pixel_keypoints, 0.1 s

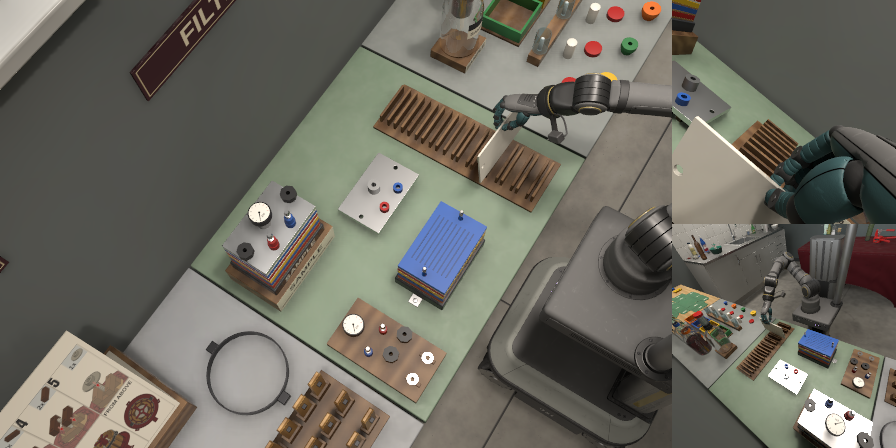R 357 -207 1453, -13 44 89, -83 -54 15, 0, tips 14 39 102, 18 50 106, 3 49 106. Base. Camera 2215, -8 -38 -92

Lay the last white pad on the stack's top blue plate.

R691276454674335458666327458t501512494i500494498m501494498 B500500500
